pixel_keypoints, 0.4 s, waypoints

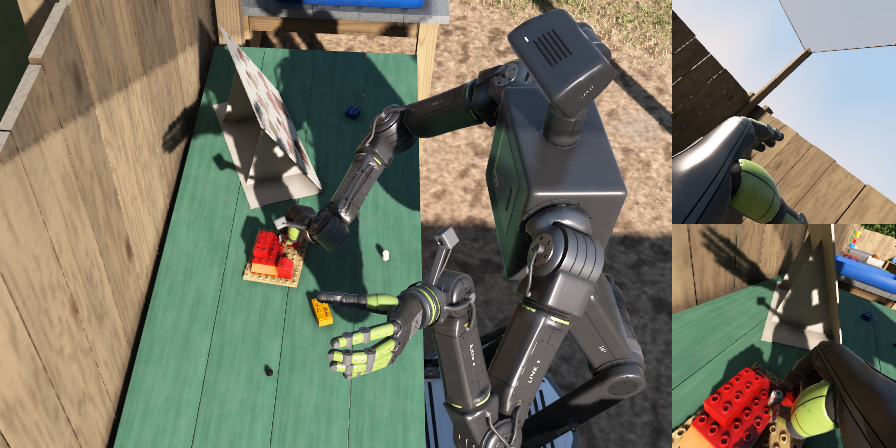R -120 31 1936, -42 54 73, -10 -83 55, 2, tips 15 35 124, 16 59 125, 7 45 63, -10 43 56, -22 42 51. L -6 128 1082, -98 -4 -21, -17 -45 88, 96, tips 15 12 123, 21 -106 124, 4 -106 125, -13 -107 122, -28 -104 102. Base. Camera 1512, 2 -67 -74

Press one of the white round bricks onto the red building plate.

R466473505449524504448516502t501517494i503482493m500500500r500500500l500500500 L580644500487608500501681500 B500501500
